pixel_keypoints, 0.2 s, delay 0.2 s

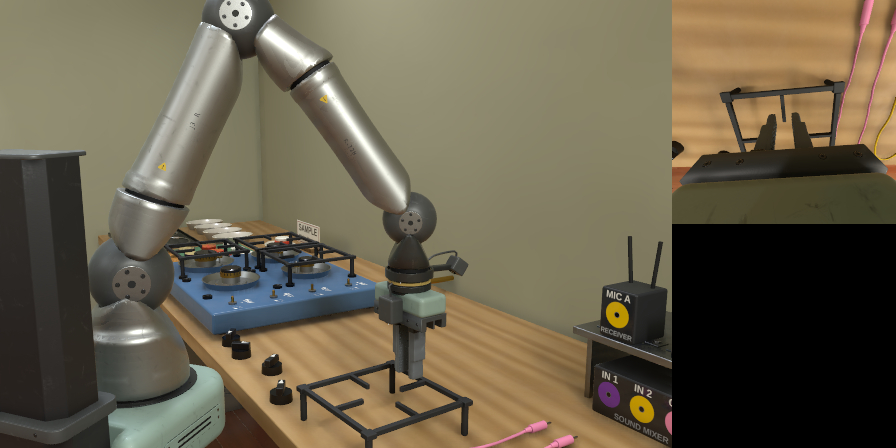R 108 212 952, 1 98 17, 54 14 -83, 22. Base. Camera 1307, -1 -99 -17

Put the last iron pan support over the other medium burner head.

R571604502563712502579726502 B500500500
